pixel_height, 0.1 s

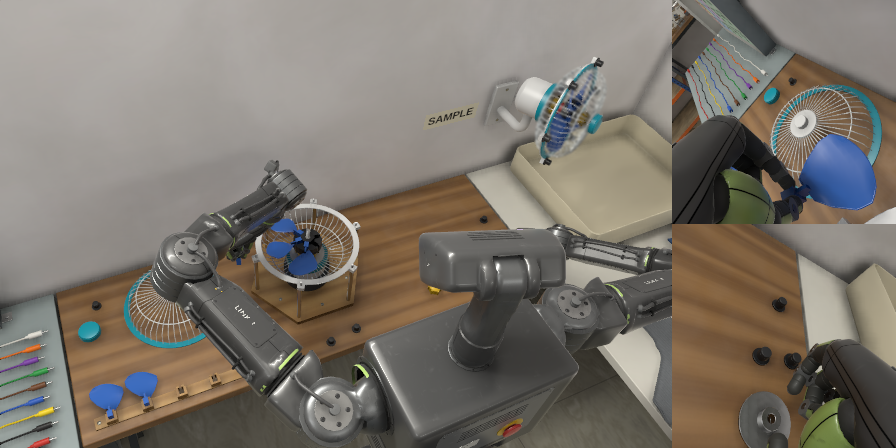R 526 1196 934, 0 100 0, -1 0 100, 22, tips 16 21 107, 17 73 107, 6 44 74, -10 40 66, -22 39 60. L -153 1043 805, 1 100 -4, 99 0 16, 0, tips 15 -37 124, 16 -56 125, 6 -45 63, -10 -42 56, -22 -42 51. Base. Camera 1222, 4 76 65, 100 -6 0

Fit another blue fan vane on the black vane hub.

R514259027500500500501t500500500i499500500m500500500r500500500l500500500 L254230200501505501500t501487495i502513495m500500500r500500500l501500501
